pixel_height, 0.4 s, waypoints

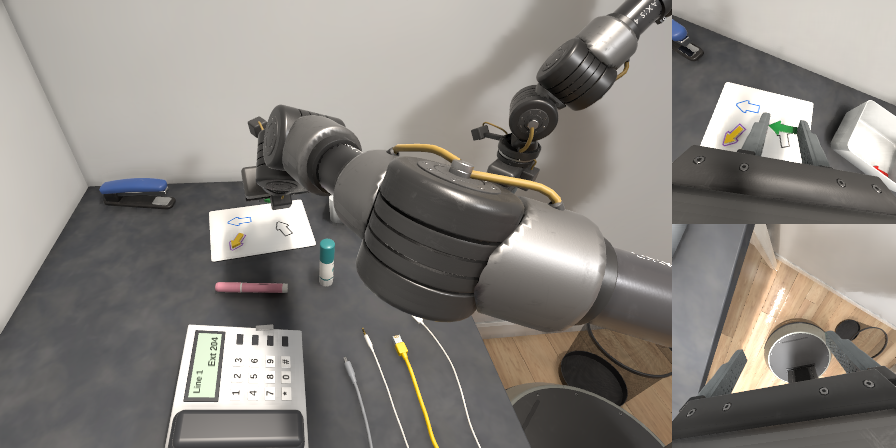R 337 484 607, 0 100 0, 68 0 73, 110. L -99 451 594, -18 76 63, 96 0 28, 39. Camera 545, 3 66 75, 100 -4 0

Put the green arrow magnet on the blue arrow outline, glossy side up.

R493209061 L238203049500501500491
